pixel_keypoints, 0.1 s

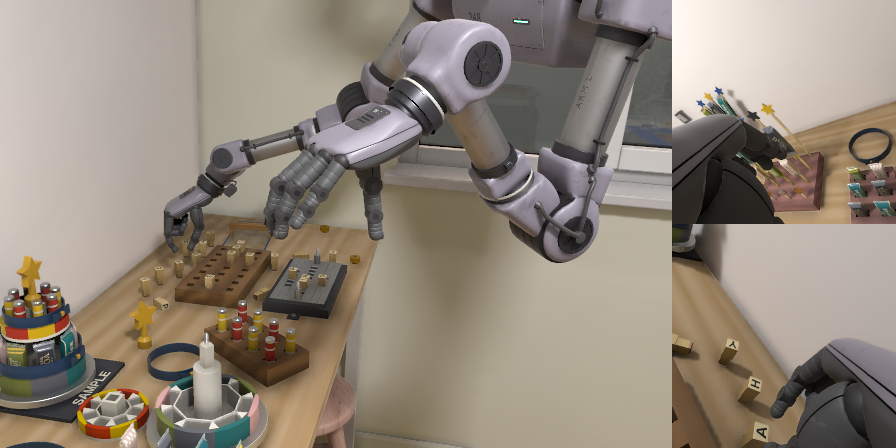R -348 49 1456, -8 95 29, -95 2 -32, 10, tips 15 29 124, 22 64 125, 5 44 74, -11 41 66, -27 37 59. L -10 1 678, -21 94 27, 91 9 40, 96, tips 15 12 123, 26 -105 124, 5 -106 125, -16 -106 122, -40 -102 103. Base. Camera 620, 5 -94 -33

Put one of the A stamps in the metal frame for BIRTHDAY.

R344462501351538502338537503t500500500i500500500m500500500r500500500l500500500 L514333500538507500438493500 B500500500
